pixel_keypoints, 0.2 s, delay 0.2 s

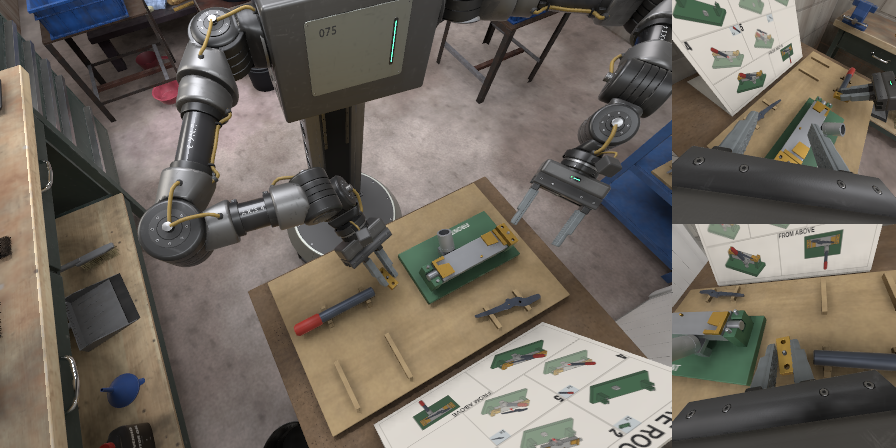R 111 113 715, 57 78 25, -73 62 -27, 19. L 386 10 633, -46 86 22, -81 -51 30, 70. Camera 752, -4 -46 -89

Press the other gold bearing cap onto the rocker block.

R557489448585561440578569449 L738423502677489501722525502
